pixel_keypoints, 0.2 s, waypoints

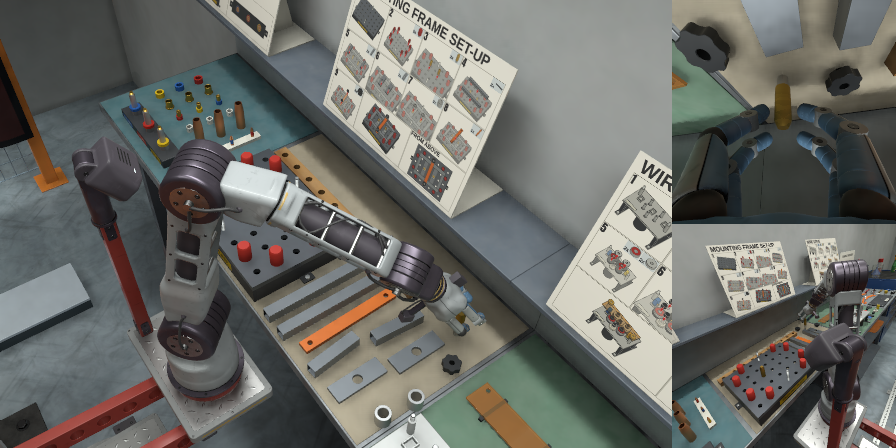R 259 177 1327, 55 40 74, -36 -68 63, 30, tips 19 -23 147, 18 23 147, -18 23 146, -18 -22 146. Base. Camera 1161, 0 -68 -73

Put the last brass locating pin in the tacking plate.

R602601500633642501623617498t500504500i500496500m500497500r500503500 B500500500
